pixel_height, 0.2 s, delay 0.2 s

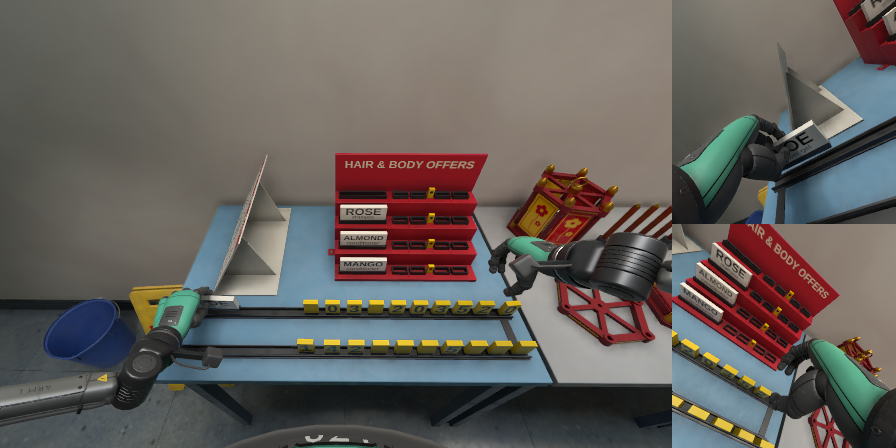R 329 462 296, 0 100 1, 0 -1 100, 35, tips 15 22 124, 23 72 125, 6 72 125, -10 40 66, -21 39 60. L -300 587 297, -5 90 44, 7 44 -90, 0, tips 19 -55 117, 21 -75 127, 6 -36 72, -10 -40 66, -22 -39 60. Base. Head 0 46. Camera 668, 0 72 69, 100 0 0

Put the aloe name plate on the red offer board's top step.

R503278206500500500499t500500500m501500500r500500500l500500501 L237301124500500500500t502489494i499509499m500500500r500499499l500500500 B500500500
